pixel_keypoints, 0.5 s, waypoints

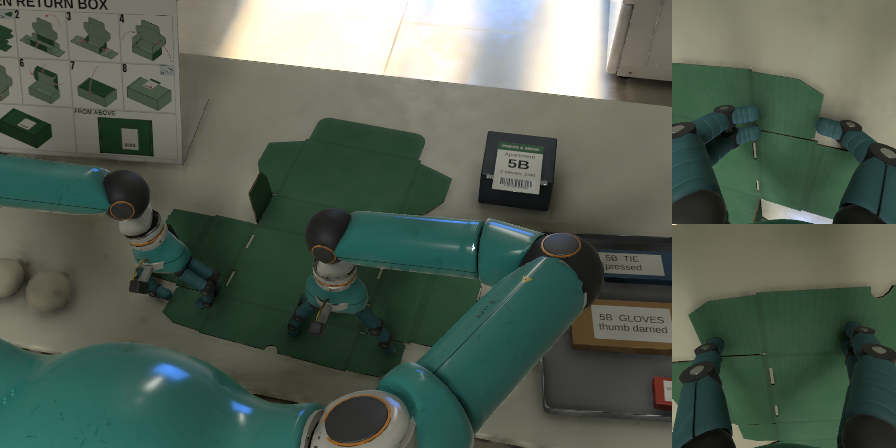R 7 168 1249, 5 65 75, -95 -21 25, 126, tips 0 -77 145, 12 74 147, -12 73 147. L -236 122 1317, 28 69 67, -90 -5 43, 55, tips 0 41 130, 12 -31 131, -12 -31 131. Base. Camera 1061, -6 -66 -75

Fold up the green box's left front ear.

R499604512547690510463658510t500509504i500502500m500502500 L321537501344611496372613499t500480497i500500500m500500500 B500500500
